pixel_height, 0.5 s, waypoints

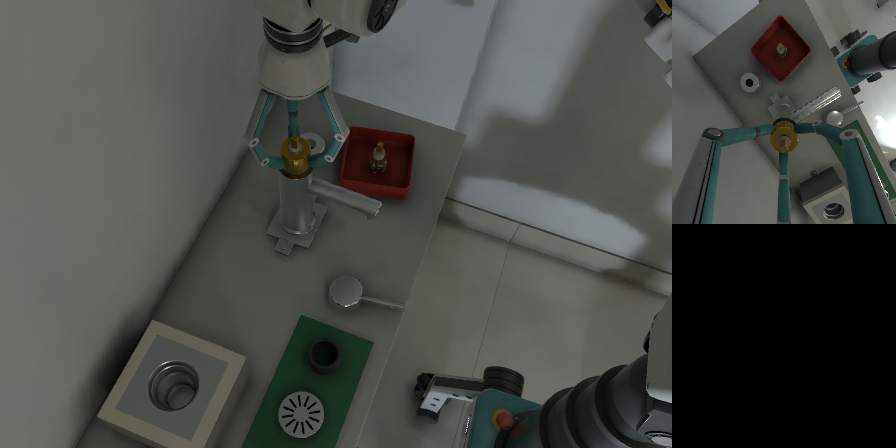R -26 664 494, 0 100 0, 10 0 -99, 34, tips 0 -23 198, 20 12 199, -21 12 199. Base. Camera 840, 3 86 50, 100 -4 0

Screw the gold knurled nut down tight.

R295152177500651500486t500521493i470485488m529483488 B500500500
